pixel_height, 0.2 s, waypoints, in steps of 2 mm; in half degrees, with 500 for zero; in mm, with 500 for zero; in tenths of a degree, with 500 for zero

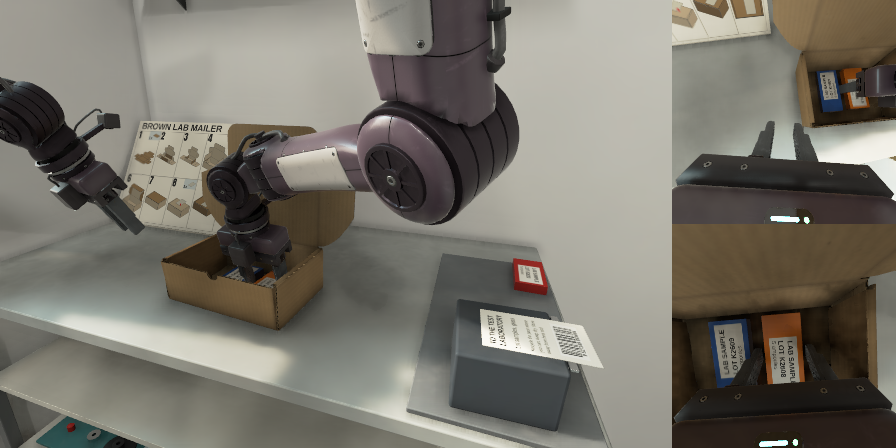R -123 322 592, 12 97 23, 91 -1 -42, 61. L -347 208 593, 29 87 41, 82 0 -57, 26. Base. Camera 1123, 0 33 94, 100 0 0

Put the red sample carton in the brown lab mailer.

R262262423501500500499 L129223457 B500500500
